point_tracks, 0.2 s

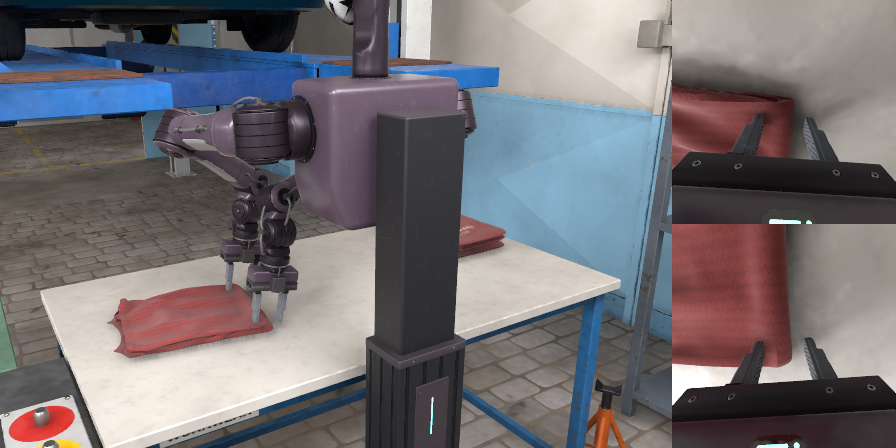R -162 218 1485, -15 96 23, 89 3 46, 49. L -256 163 1670, -14 96 23, 89 2 46, 49. Base. Camera 681, 0 -95 -30
0: (272.8, 267.4, 1.457)
1: (252.7, 316.0, 1.469)
2: (279.9, 314.8, 1.501)
10: (243.6, 241.1, 1.643)
11: (251.0, 284.1, 1.686)
12: (226.2, 284.6, 1.654)
base: (0.000, 0.000, 0.000)

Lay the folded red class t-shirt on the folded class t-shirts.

0: (273.3, 271.0, 1.459)
1: (253.2, 319.5, 1.471)
2: (280.4, 318.2, 1.503)
10: (243.8, 243.6, 1.645)
11: (251.2, 286.4, 1.689)
12: (226.4, 287.0, 1.657)
